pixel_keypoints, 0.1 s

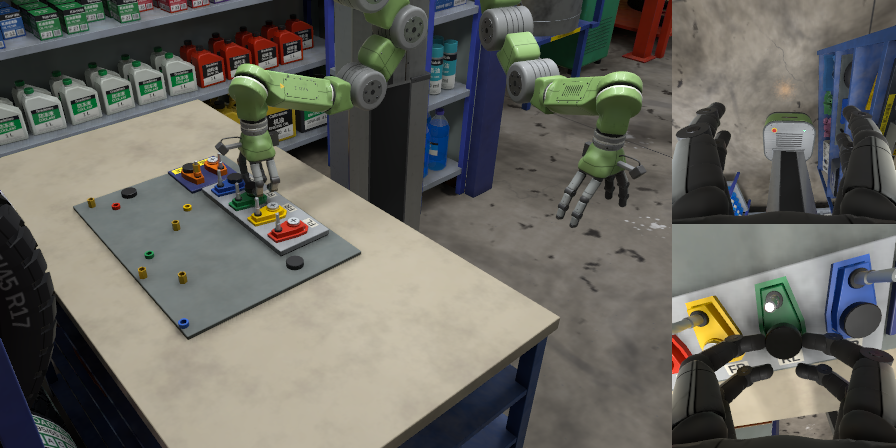R -177 -82 1524, 1 83 55, -44 -49 75, 32, tips 18 -24 131, 18 24 131, -18 20 130, -18 -20 130. L 544 -35 1390, 1 83 56, -86 30 -42, 126, tips 18 74 147, 18 -74 147, -18 -74 147, -18 74 147. Base. Camera 826, -1 -83 -55

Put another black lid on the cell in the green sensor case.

R419382503426456506420445499t500503499i500497499m500500500r500499500 L765399500729489500776460500 B500500500
